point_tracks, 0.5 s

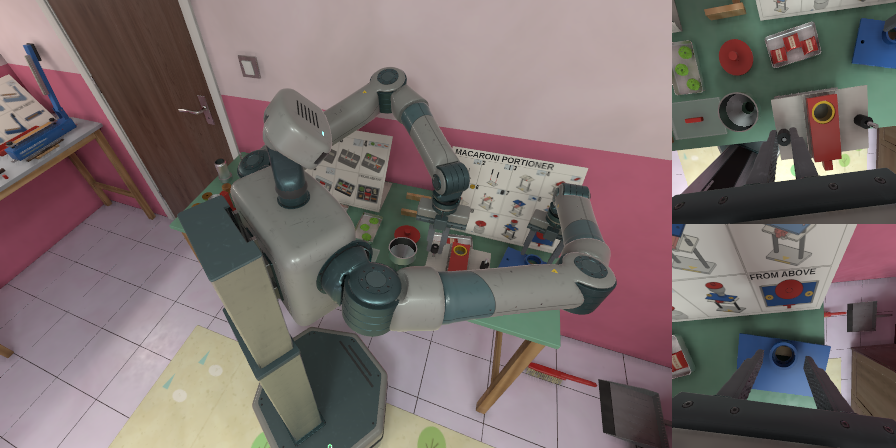R 659 104 1118, 7 68 73, 81 39 -45, 69. L 292 69 1005, 7 69 73, 93 22 -29, 21. Base. Camera 987, -7 -68 -73
0: (550.3, 230.1, 1.031)
1: (521.9, 248.9, 1.138)
2: (550.9, 260.6, 1.098)
10: (440.5, 218.1, 0.918)
11: (441.1, 248.0, 0.999)
12: (427.1, 244.7, 1.011)
base: (0.000, 0.000, 0.000)

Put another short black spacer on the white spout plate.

10: (439.5, 222.0, 0.929)
11: (436.6, 250.4, 1.013)
12: (429.7, 248.8, 1.019)
